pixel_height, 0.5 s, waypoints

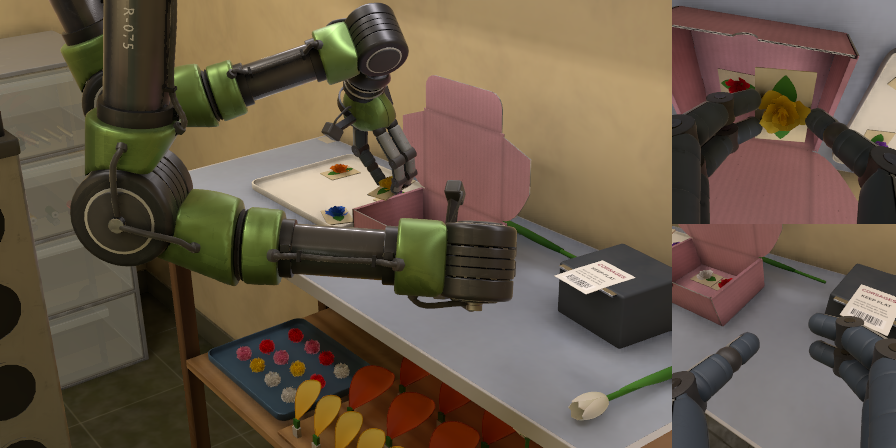R 148 523 1091, 42 40 82, 91 -10 -41, 37, tips 0 -27 145, 12 26 147, -12 26 147. L 56 530 1390, 26 97 5, -59 12 80, 32, tips 0 25 146, 12 -25 147, -12 -24 147. Base. Camera 651, -2 40 92, 100 4 0

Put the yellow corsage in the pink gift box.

R477256128500500500501t500499500i500500499m500500499 L410190120500502498485t500494498i500505499m500505499 B500500500
